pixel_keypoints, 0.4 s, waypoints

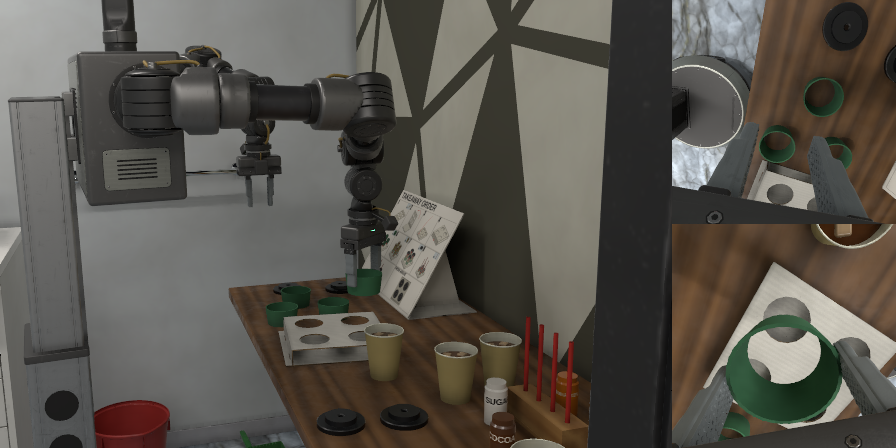R 62 116 1655, 2 98 19, -59 17 -79, 80. L -200 -59 1971, 2 98 20, 96 -7 27, 42. Base. Camera 614, -1 -98 -20

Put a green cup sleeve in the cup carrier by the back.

R526521503538593502515607505 L422398500435464500412466500 B500500500
